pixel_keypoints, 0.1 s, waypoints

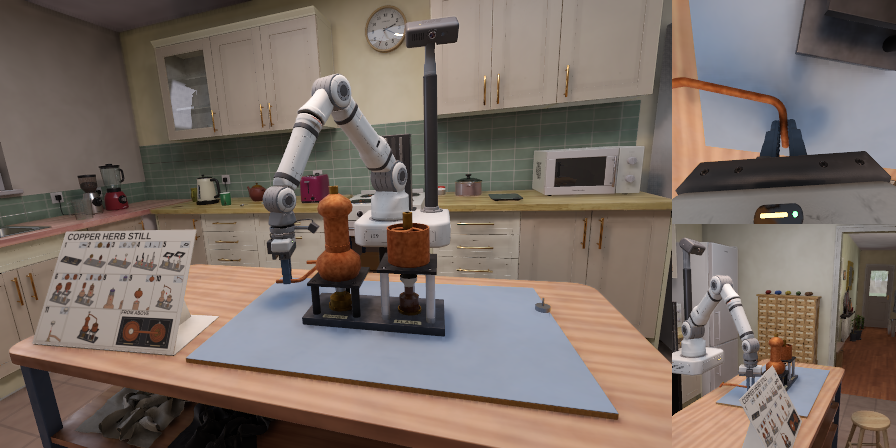R -136 153 958, 7 98 20, -4 20 -98, 11. Base. Camera 402, -7 -98 -20

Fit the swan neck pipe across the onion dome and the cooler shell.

R447514532453572525448576537 B500500500
